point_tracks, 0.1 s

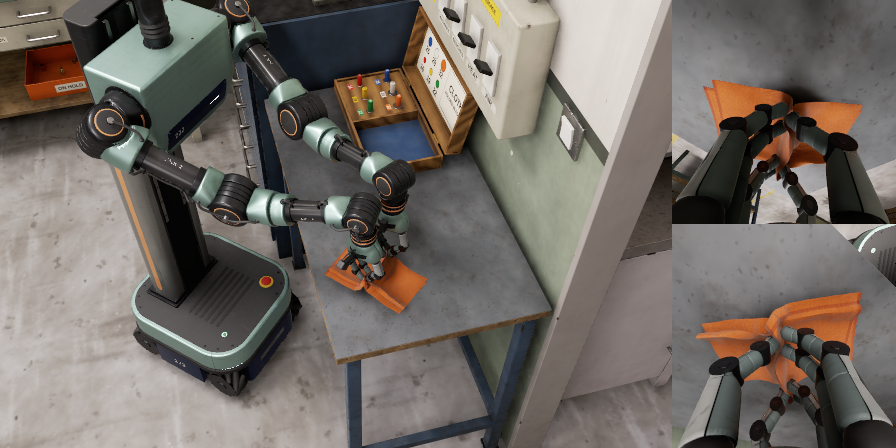R 72 119 1762, 6 60 80, -75 -51 43, 0, tips 0 -12 146, 12 4 146, -12 3 147. L 125 63 1805, -2 69 73, 85 39 -35, 0, tips 0 11 145, 12 -3 146, -12 -3 147. Base. Camera 2267, -3 -65 -76
0: (363.7, 244.0, 1.666)
1: (368.5, 275.2, 1.758)
2: (362.0, 270.7, 1.766)
3: (0.000, -0.012, 0.146)
4: (0.012, 0.004, 0.146)
5: (-0.012, 0.003, 0.147)
10: (390.2, 214.7, 1.718)
11: (390.0, 250.7, 1.802)
12: (382.8, 247.4, 1.809)
13: (0.000, 0.011, 0.145)
14: (0.012, -0.003, 0.146)
15: (-0.012, -0.003, 0.147)
base: (0.000, 0.000, 0.000)

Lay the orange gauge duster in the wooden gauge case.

0: (362.1, 240.3, 1.657)
1: (368.4, 272.0, 1.748)
2: (361.8, 267.5, 1.757)
3: (0.000, 0.002, 0.139)
4: (0.012, -0.005, 0.142)
5: (-0.012, -0.009, 0.141)
10: (390.9, 210.4, 1.711)
11: (390.3, 247.4, 1.794)
12: (383.0, 244.0, 1.801)
13: (0.000, -0.002, 0.139)
14: (0.012, 0.005, 0.141)
15: (-0.012, 0.009, 0.141)
